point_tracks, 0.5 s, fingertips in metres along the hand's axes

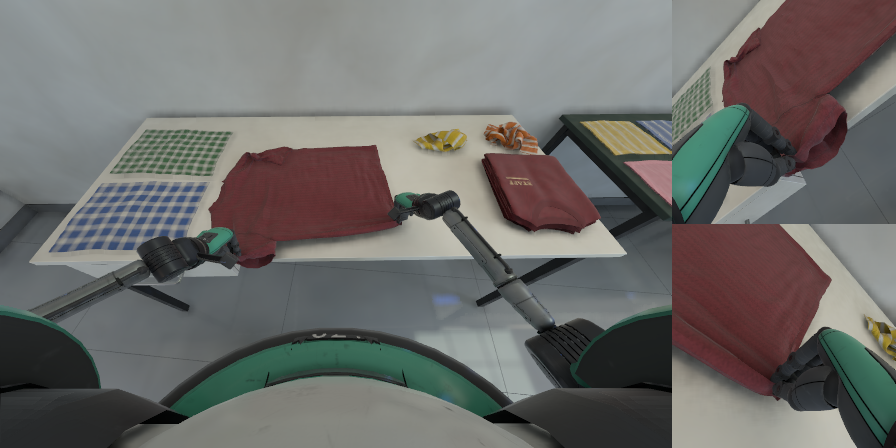R 204 -17 732, 0 56 83, -22 -81 55, 0, tips 14 42 125, 22 52 126, 3 49 125, -12 47 122, -28 49 109. L -277 87 610, 0 57 82, -9 82 -57, 0, tips 15 -44 124, 22 -56 127, 3 -50 125, -12 -47 122, -28 -49 109. Base. Head 0 54. Camera 1420, 0 -56 -83
0: (407.0, 193.4, 0.633)
1: (398.5, 220.4, 0.727)
2: (396.2, 215.5, 0.738)
3 thumb: (0.014, 0.042, 0.125)
4 index: (0.022, 0.052, 0.126)
5 middle: (0.003, 0.049, 0.125)
6 ring: (-0.012, 0.047, 0.122)
7 little: (-0.028, 0.049, 0.109)
10: (213.6, 231.4, 0.511)
11: (231.9, 258.4, 0.604)
12: (234.4, 251.7, 0.615)
13 thumb: (0.015, -0.044, 0.124)
14 index: (0.022, -0.056, 0.127)
15 middle: (0.003, -0.050, 0.125)
16 ring: (-0.012, -0.047, 0.122)
17 little: (-0.028, -0.049, 0.109)
base: (0.000, 0.000, 0.000)
head: (-0.001, 0.951)

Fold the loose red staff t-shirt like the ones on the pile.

0: (424.9, 201.6, 0.613)
1: (413.7, 228.2, 0.708)
2: (411.2, 223.1, 0.718)
3 thumb: (0.019, 0.078, 0.106)
4 index: (0.019, 0.030, 0.116)
5 middle: (0.005, 0.042, 0.121)
6 ring: (-0.012, 0.048, 0.122)
7 little: (-0.028, 0.050, 0.109)
10: (229.0, 237.2, 0.496)
11: (244.9, 263.9, 0.589)
12: (247.9, 257.1, 0.600)
13 thumb: (0.020, -0.078, 0.105)
14 index: (0.019, -0.030, 0.116)
15 middle: (0.005, -0.041, 0.120)
17 little: (-0.028, -0.050, 0.109)
